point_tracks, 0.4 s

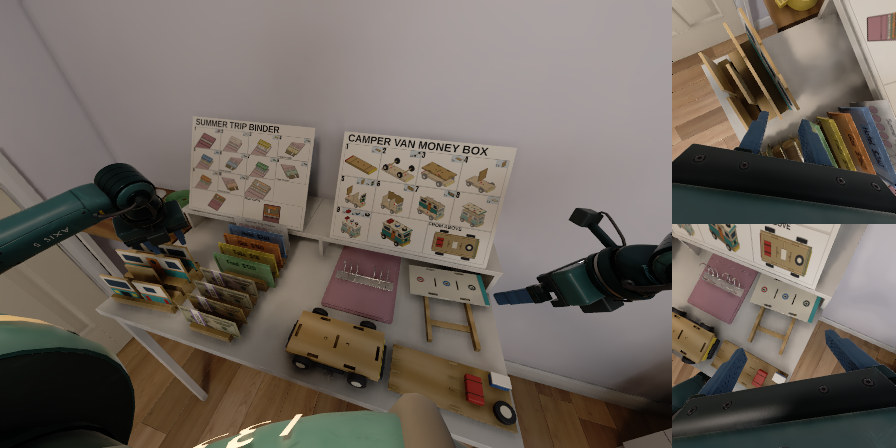R 351 118 446, -19 38 90, 93 -22 29, 110. L -394 47 571, -23 52 82, 81 -37 46, 43. Base. Head 16 39. Camera 571, 0 -78 -62
0: (603.0, 274.9, 0.338)
1: (499.6, 298.1, 0.427)
2: (549.3, 277.1, 0.465)
10: (147.3, 215.2, 0.472)
11: (182.7, 237.6, 0.586)
12: (152.6, 248.4, 0.557)
base: (0.000, 0.000, 0.000)
head: (0.283, 0.674)

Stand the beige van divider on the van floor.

0: (603.2, 274.8, 0.338)
1: (499.7, 298.1, 0.427)
2: (549.4, 277.0, 0.465)
10: (135.9, 213.2, 0.478)
11: (163.3, 238.8, 0.584)
12: (140.0, 250.9, 0.552)
head: (0.282, 0.675)
